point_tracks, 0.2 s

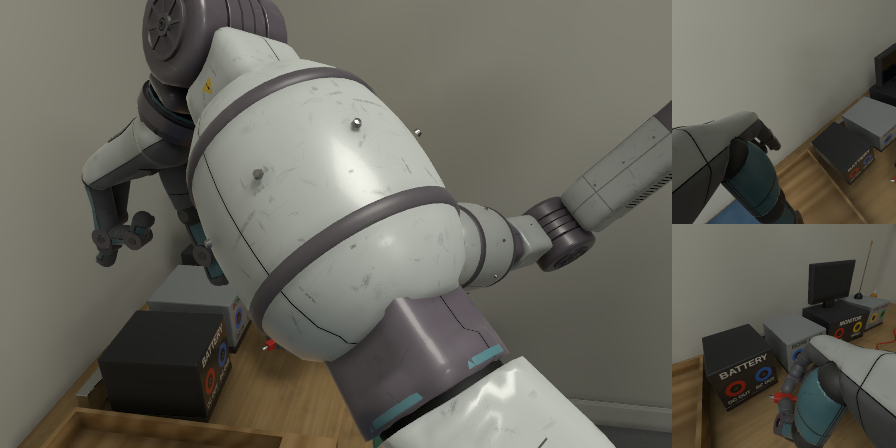R -95 189 808, -43 90 6, -58 -33 75, 0, tips 24 43 133, 27 70 136, 9 56 78. L -187 38 538, 3 90 43, 95 11 -30, 83, tips 21 14 152, 22 -126 154, 8 -54 93. Base. Camera 594, -3 -90 -43
0: (307.5, 275.2, 0.801)
1: (277.6, 346.9, 0.800)
2: (271.3, 340.5, 0.815)
3: (0.024, 0.043, 0.133)
4: (0.027, 0.070, 0.136)
5: (0.009, 0.056, 0.078)
10: (132.9, 148.2, 0.487)
11: (198.7, 266.0, 0.523)
12: (115.3, 252.7, 0.554)
13: (0.021, 0.014, 0.152)
14: (0.022, -0.126, 0.154)
15: (0.008, -0.054, 0.093)
base: (0.000, 0.000, 0.000)

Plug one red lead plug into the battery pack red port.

0: (306.6, 287.5, 0.772)
1: (271.6, 358.0, 0.781)
2: (267.2, 350.4, 0.797)
3: (0.028, 0.066, 0.120)
4: (0.032, 0.048, 0.121)
10: (133.4, 148.0, 0.487)
11: (199.1, 265.7, 0.523)
12: (115.7, 252.4, 0.554)
13: (0.021, 0.013, 0.152)
14: (0.022, -0.130, 0.153)
